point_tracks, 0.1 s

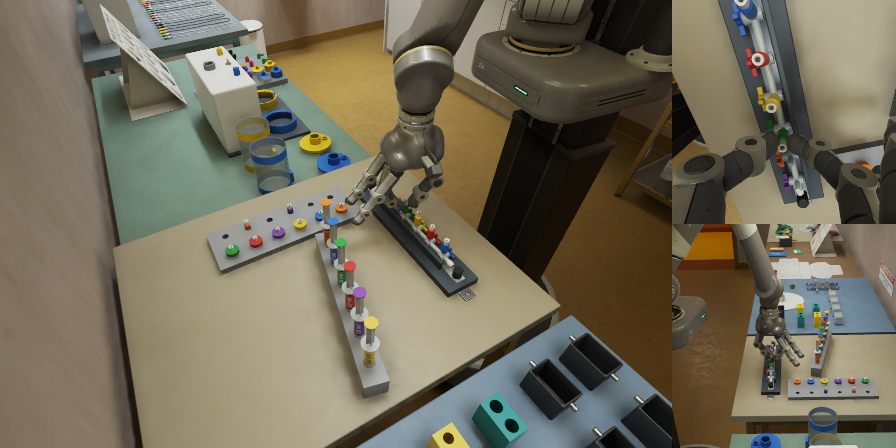R 142 -48 781, 4 71 71, -98 17 -12, 6, tips 0 -17 175, 30 108 170, 0 12 177, -30 107 171. Base. Camera 599, -4 -71 -70
0: (411.0, 149.3, 0.697)
1: (411.1, 198.1, 0.783)
2: (398.7, 200.2, 0.780)
3: (0.000, -0.017, 0.175)
4: (0.030, 0.108, 0.170)
5: (0.000, 0.012, 0.177)
6: (-0.030, 0.107, 0.171)
base: (0.000, 0.000, 0.000)

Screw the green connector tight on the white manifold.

0: (410.9, 149.1, 0.697)
1: (410.0, 199.6, 0.780)
2: (400.0, 198.4, 0.784)
3: (0.000, 0.000, 0.167)
4: (0.030, 0.109, 0.169)
5: (0.000, -0.014, 0.163)
6: (-0.030, 0.109, 0.169)
